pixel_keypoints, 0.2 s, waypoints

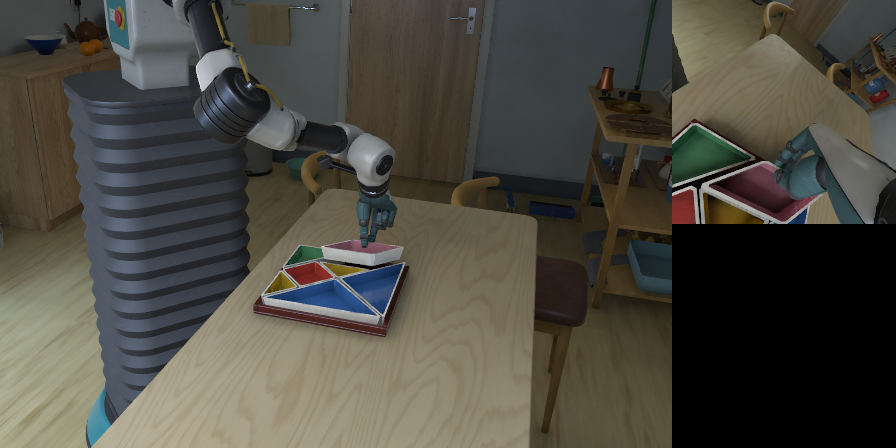R 64 36 1384, -12 97 23, 29 -19 94, 0, tips 14 39 123, 23 51 125, 5 52 124, -10 43 56, -22 41 51. Base. Camera 1413, 3 -91 -41

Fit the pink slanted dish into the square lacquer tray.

R535452504527533505529530504t502520491i498490496m500491496r500500500l501499501 B500500500
